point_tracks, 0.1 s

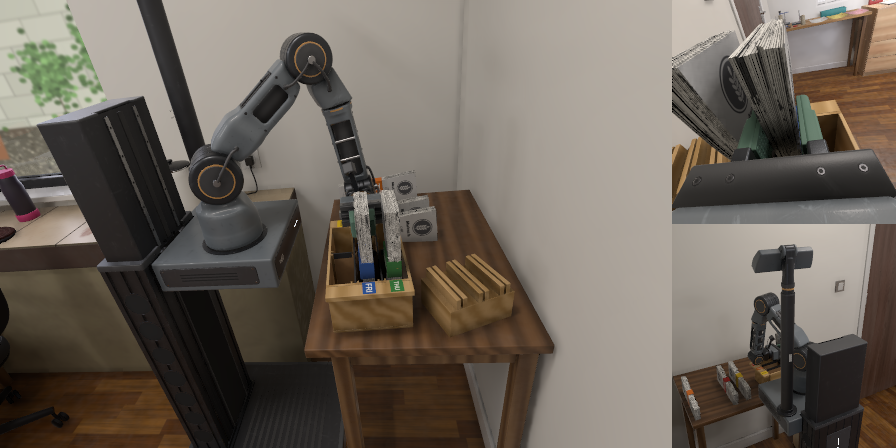R 58 5 788, -2 48 -87, -99 10 8, 27. Base. Camera 606, -12 -87 -49
0: (360.0, 200.9, 0.893)
1: (373.2, 224.2, 0.787)
2: (351.0, 226.4, 0.790)
base: (0.000, 0.000, 0.000)

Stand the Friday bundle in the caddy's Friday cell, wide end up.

0: (360.0, 200.8, 0.893)
1: (376.3, 223.9, 0.786)
2: (347.9, 226.7, 0.791)
